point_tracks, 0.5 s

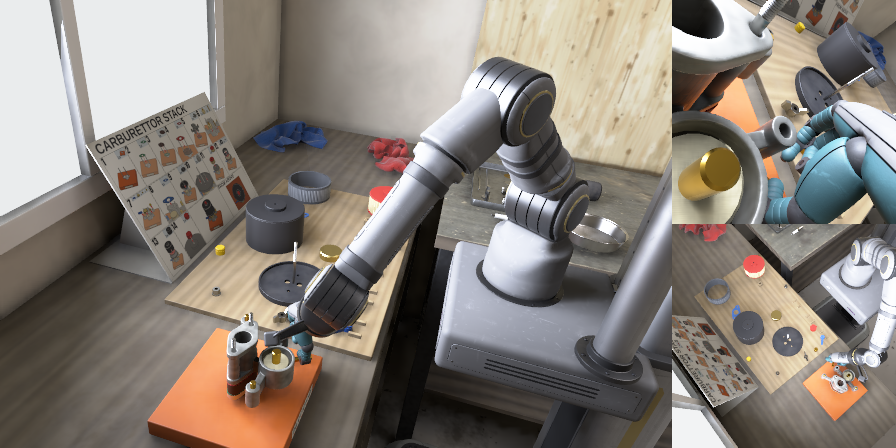R -59 199 767, -9 86 49, -29 -50 82, 10, tips 14 22 90, 15 53 91, 5 37 62. Base. Camera 1430, 9 -87 -49
0: (302.1, 288.3, 0.708)
1: (300.0, 355.9, 0.755)
2: (295.7, 342.2, 0.780)
3: (0.014, 0.022, 0.090)
4: (0.015, 0.053, 0.091)
5: (0.005, 0.037, 0.062)
base: (0.000, 0.000, 0.000)

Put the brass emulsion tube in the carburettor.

0: (301.7, 292.0, 0.712)
1: (299.4, 358.7, 0.759)
2: (295.3, 345.6, 0.783)
3: (0.014, 0.023, 0.090)
4: (0.015, 0.055, 0.091)
base: (0.000, 0.000, 0.001)
